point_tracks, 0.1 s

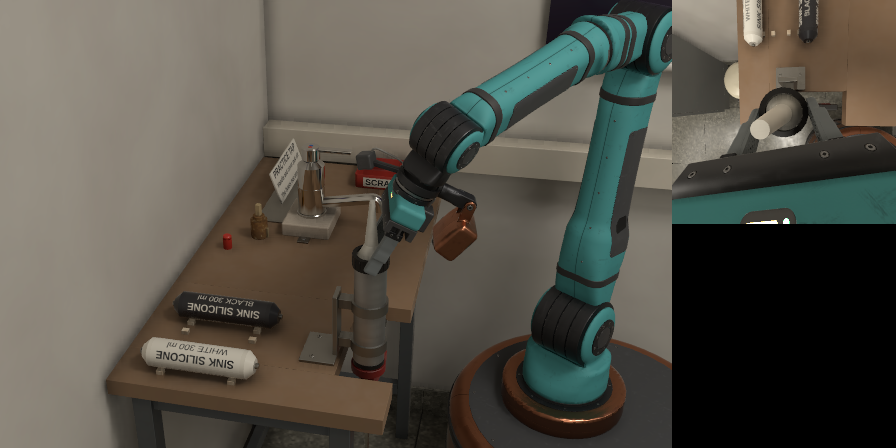R 57 49 1357, -45 78 44, 2 -49 87, 58. Camera 891, 0 -88 -48
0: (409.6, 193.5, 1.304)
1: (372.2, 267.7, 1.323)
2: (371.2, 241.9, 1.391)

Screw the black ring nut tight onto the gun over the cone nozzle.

0: (405.1, 202.0, 1.278)
1: (360.3, 265.2, 1.328)
2: (381.8, 245.1, 1.380)
